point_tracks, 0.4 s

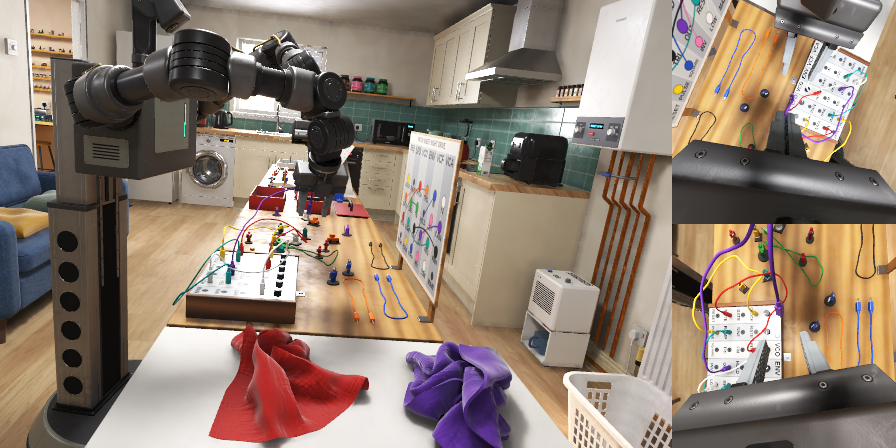R -54 -32 1057, -21 71 67, 96 4 27, 44. L -52 -134 1136, 2 98 -19, -96 -4 -26, 2. Base. Camera 1215, 10 -97 -23
0: (321.8, 168.0, 0.977)
1: (298.3, 208.6, 1.049)
2: (325.2, 209.8, 1.066)
10: (313.7, 123.8, 1.159)
11: (309.6, 168.8, 1.133)
12: (318.3, 169.4, 1.139)
base: (0.000, 0.000, 0.000)

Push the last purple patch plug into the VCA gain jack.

0: (320.4, 164.3, 1.019)
1: (299.4, 205.7, 1.084)
2: (319.7, 207.5, 1.098)
10: (313.7, 123.7, 1.159)
11: (310.1, 168.8, 1.133)
12: (317.9, 169.3, 1.139)
